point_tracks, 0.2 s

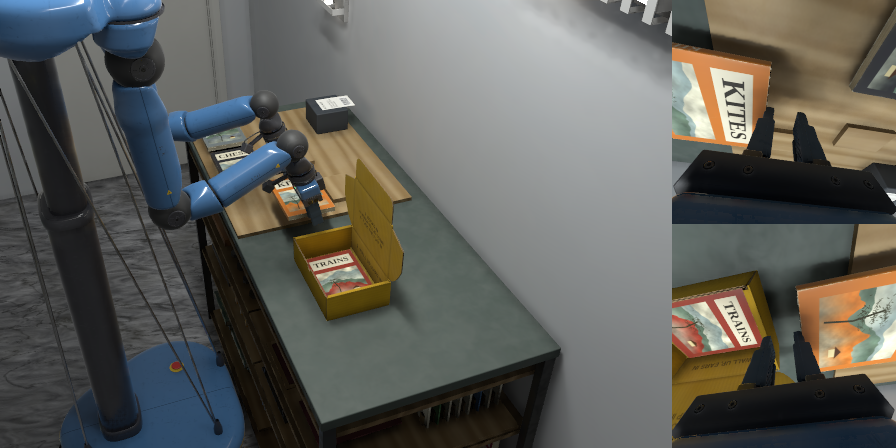R -54 -21 1859, 22 74 64, -36 -55 76, 27. L -139 -148 2032, 21 72 66, -37 -56 74, 27. Base. Camera 1189, 1 -81 -59
0: (302.3, 178.5, 1.782)
1: (316.9, 219.9, 1.841)
2: (310.8, 210.1, 1.877)
10: (274.1, 135.6, 1.953)
11: (282.8, 165.8, 2.049)
12: (288.1, 174.4, 2.014)
base: (0.000, 0.000, 0.000)

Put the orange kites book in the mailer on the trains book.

0: (306.5, 189.2, 1.740)
1: (321.3, 231.4, 1.799)
2: (314.6, 220.5, 1.836)
10: (278.2, 144.4, 1.908)
11: (287.0, 175.2, 2.004)
12: (292.7, 184.4, 1.967)
